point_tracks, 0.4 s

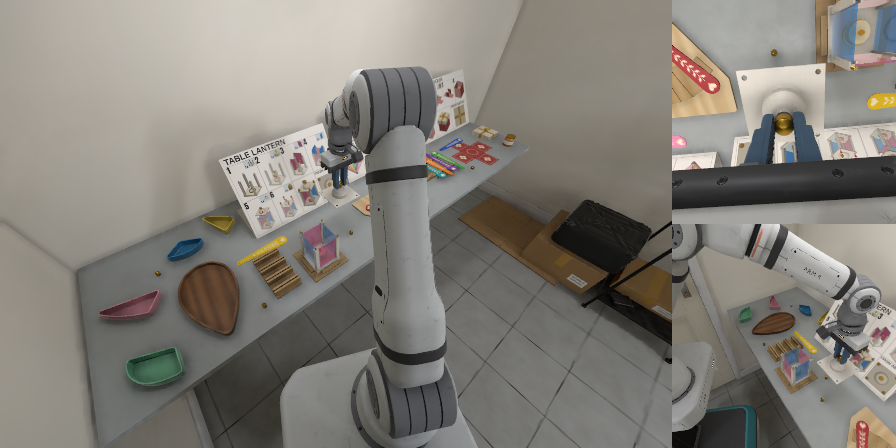R 12 -133 837, 0 68 73, -80 44 -41, 19. Base. Head -14 47. Camera 736, 0 -68 -73
0: (339.0, 149.3, 0.749)
1: (343.3, 179.8, 0.845)
2: (333.9, 184.3, 0.830)
base: (0.000, 0.000, 0.000)
head: (-0.245, 0.820)

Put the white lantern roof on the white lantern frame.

0: (323.0, 162.1, 0.681)
1: (328.6, 194.4, 0.776)
2: (319.6, 198.7, 0.762)
